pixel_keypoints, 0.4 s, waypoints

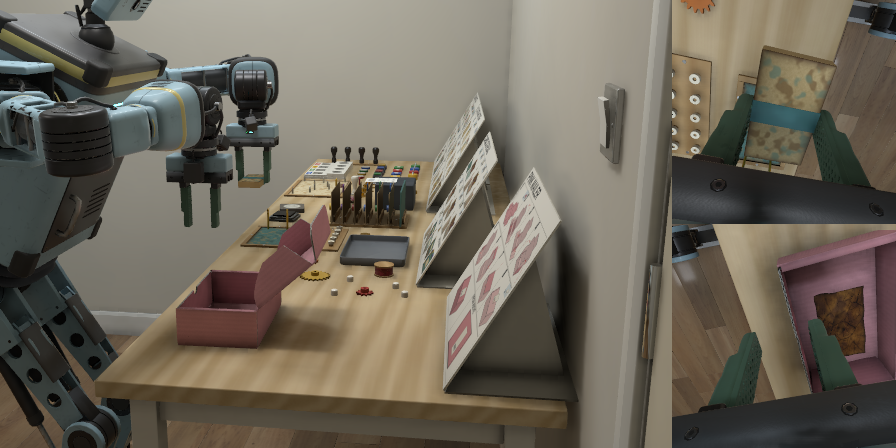R -246 -7 1521, 0 97 23, 99 3 -14, 40. L -188 -107 1902, 1 97 24, -99 -3 15, 49. Base. Camera 533, 0 -97 -24

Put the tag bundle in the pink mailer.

R363396500 L416351500405428499431429500 B501431501
